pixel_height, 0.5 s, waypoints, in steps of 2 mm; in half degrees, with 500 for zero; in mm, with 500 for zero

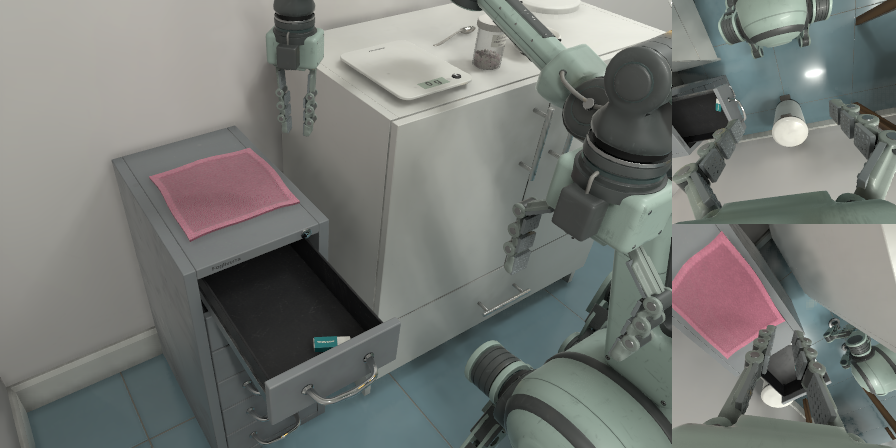R -56 502 894, 0 100 -1, 97 -1 -26, 26. L 231 413 383, 0 100 0, 54 0 -84, 116. Camera 1283, 1 63 77, 100 -2 0

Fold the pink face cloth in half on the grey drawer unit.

R277128370501434501500 L563307435
